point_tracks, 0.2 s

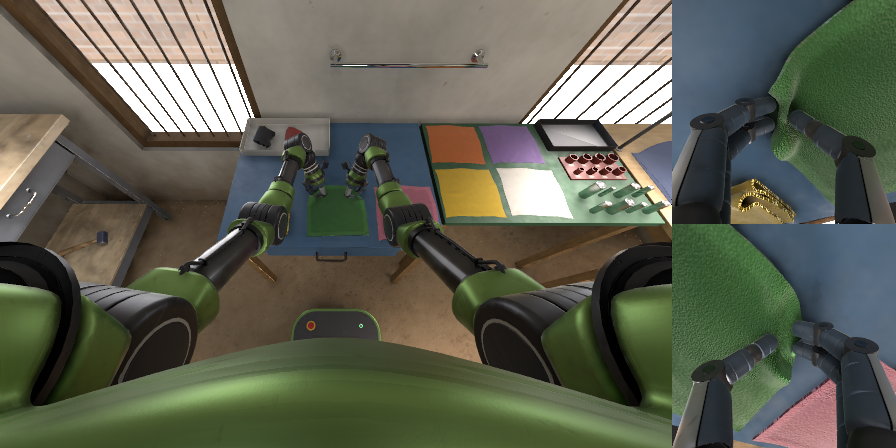R 83 -131 959, 4 41 91, 74 -62 25, 14, tips 0 -15 142, 12 17 144, -12 16 144. L -86 -133 961, -4 42 91, 77 60 -24, 13, tips 0 14 142, 12 -16 144, -12 -16 144. Base. Head 0 63. Camera 1575, 0 -45 -89
0: (355.5, 175.5, 0.850)
1: (351.4, 194.8, 0.955)
2: (357.2, 190.1, 0.963)
3: (0.000, -0.015, 0.142)
4: (0.012, 0.017, 0.144)
5: (-0.012, 0.016, 0.144)
10: (313.6, 174.8, 0.852)
11: (317.8, 194.2, 0.957)
12: (312.0, 189.8, 0.965)
13: (0.000, 0.014, 0.142)
14: (0.012, -0.016, 0.144)
15: (-0.012, -0.016, 0.144)
base: (0.000, 0.000, 0.000)
head: (0.001, 1.101)

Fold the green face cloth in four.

0: (354.6, 176.2, 0.850)
1: (351.4, 195.0, 0.956)
2: (356.5, 190.8, 0.963)
3: (0.000, -0.014, 0.142)
4: (0.012, 0.015, 0.145)
5: (-0.012, 0.014, 0.144)
10: (314.7, 175.7, 0.852)
11: (318.2, 194.6, 0.958)
12: (312.8, 190.4, 0.964)
13: (0.000, 0.014, 0.143)
14: (0.012, -0.015, 0.145)
15: (-0.012, -0.015, 0.145)
head: (0.003, 1.100)
